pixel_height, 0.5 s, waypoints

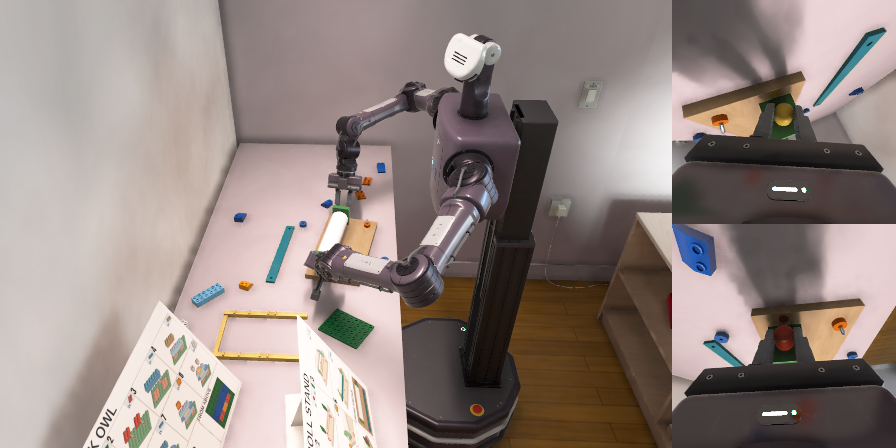R 14 1117 1575, -10 91 -39, 97 0 -24, 26. L -55 1120 1276, -15 66 73, -88 -42 20, 27. Base. Camera 1177, 0 60 80, 100 1 0

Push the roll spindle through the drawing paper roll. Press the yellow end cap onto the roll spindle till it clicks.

R342208059497499501474 L320267057502501500473 B500500500
